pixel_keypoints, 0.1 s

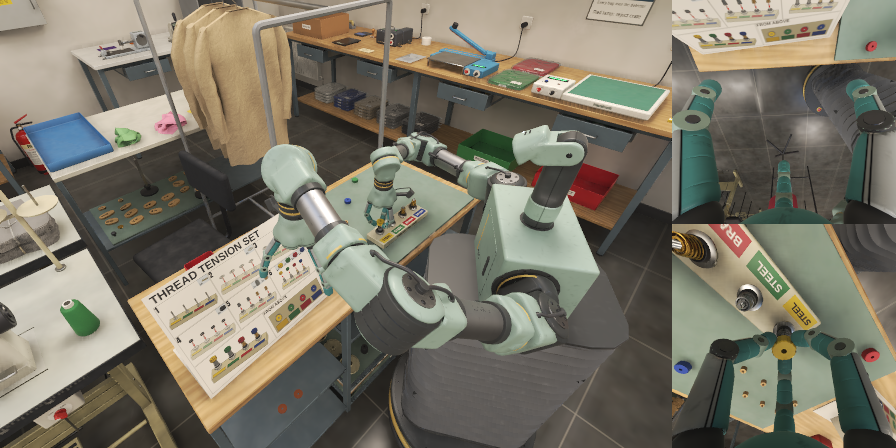R 152 -7 1180, 2 75 66, -47 59 -66, 21, tips 0 -18 146, 17 8 145, -15 10 146. L -69 88 722, 3 75 66, 33 -63 71, 142, tips 0 82 147, 71 -41 147, -71 -41 147. Base. Camera 1664, -3 -75 -66

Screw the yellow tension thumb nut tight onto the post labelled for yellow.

R545453501545492495542499506t500514493i480495490m512482490 L461497500480523500450606500 B500500500
